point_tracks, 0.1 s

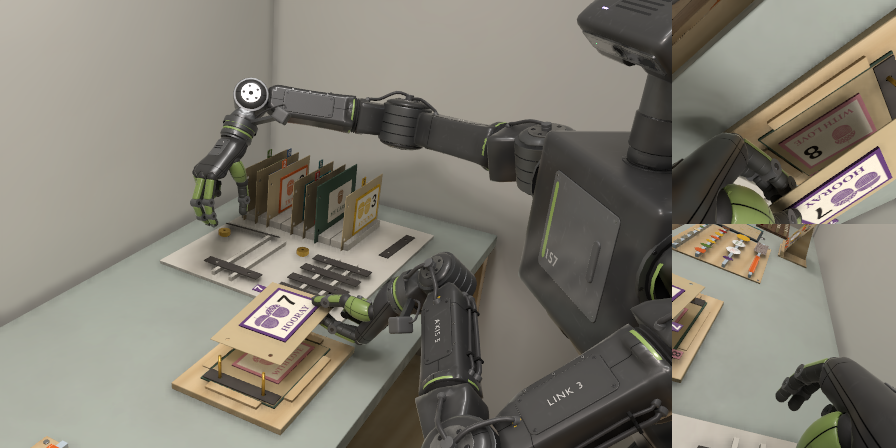R -201 -19 1295, 9 96 28, -68 27 -69, 60, tips 15 9 124, 24 84 125, 6 84 125, -10 41 66, -21 39 60. L -26 130 1104, -89 -24 39, 2 -87 -50, 0, tips 15 -39 124, 24 -54 126, 6 -54 125, -10 -43 57, -22 -42 52. Base. Camera 1528, 7 -90 -42
0: (216.7, 148.5, 1.261)
1: (242.4, 207.1, 1.322)
2: (208.5, 218.3, 1.267)
3: (0.015, 0.009, 0.124)
4: (0.024, 0.084, 0.125)
5: (0.006, 0.084, 0.125)
6: (-0.010, 0.041, 0.066)
7: (-0.021, 0.039, 0.060)
10: (388.7, 328.8, 1.056)
11: (318.7, 300.5, 1.098)
12: (318.7, 310.8, 1.109)
13: (0.015, -0.039, 0.124)
14: (0.024, -0.054, 0.126)
15: (0.006, -0.054, 0.125)
16: (-0.010, -0.043, 0.057)
17: (-0.022, -0.042, 0.052)
base: (0.000, 0.000, 0.000)

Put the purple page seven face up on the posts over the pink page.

0: (207.1, 161.0, 1.253)
1: (225.1, 216.4, 1.330)
2: (196.1, 230.1, 1.268)
6: (-0.010, 0.041, 0.065)
10: (388.5, 328.7, 1.056)
11: (318.6, 300.3, 1.099)
12: (318.5, 310.6, 1.109)
13: (0.016, -0.047, 0.122)
14: (0.023, -0.050, 0.125)
15: (0.006, -0.051, 0.123)
